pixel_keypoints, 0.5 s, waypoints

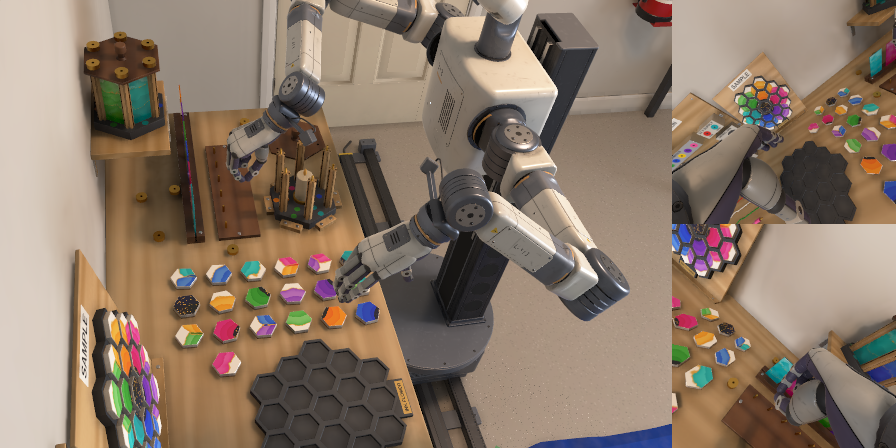R -194 -100 1455, -19 68 71, -91 15 -38, 0, tips 16 41 122, 17 53 122, 6 43 72, -10 40 64, -21 39 58. L 63 92 1128, -11 66 74, 97 -9 22, 96, tips 15 12 123, 21 -106 124, 4 -106 125, -13 -107 122, -28 -104 102. Base. Camera 1197, 11 -66 -74

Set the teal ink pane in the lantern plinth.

R362380500363444500351443500t499492502i498507503m500500503r500500502l500500502 L549511500 B500500500
